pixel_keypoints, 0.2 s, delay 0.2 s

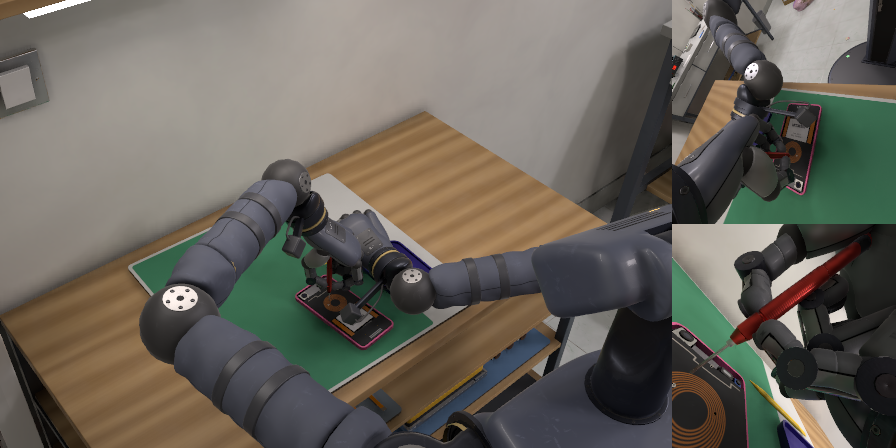R 4 23 1428, -27 -1 96, -50 -85 -15, 0, tips 35 65 102, 21 42 64, 5 40 64, -10 38 59, -22 38 55. L -13 105 1309, -21 71 67, -98 -15 -16, 0, tips 18 -36 107, 18 -57 108, 6 -45 64, -10 -43 56, -22 -42 51. Base. Camera 1796, 2 -75 -66

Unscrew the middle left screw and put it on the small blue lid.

R521520500t500500500i500500501m500500500r500500500l500500500 L506519504484595501496596503t501492496i501506497m500500499r500501500l500500500
